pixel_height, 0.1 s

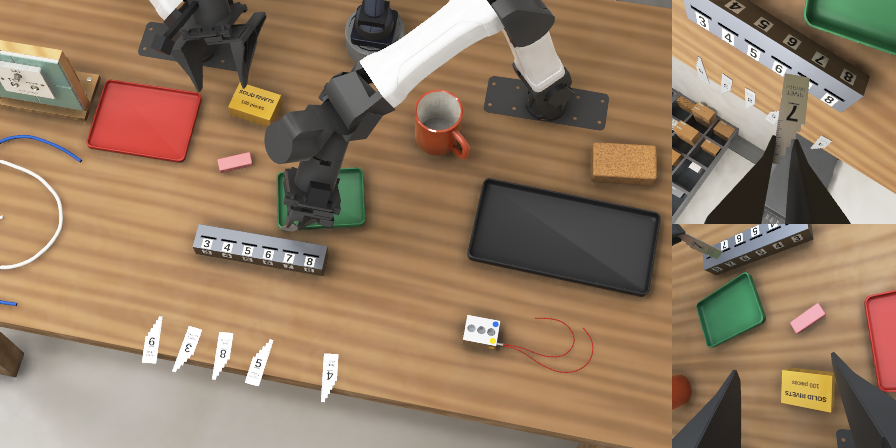R -260 1491 864, 21 83 -52, -94 32 13, 75. L -145 1528 645, -32 76 -57, 94 34 -7, 15. Camera 1647, -5 92 39, 100 5 0

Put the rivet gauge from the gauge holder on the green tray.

L297217120512496510496
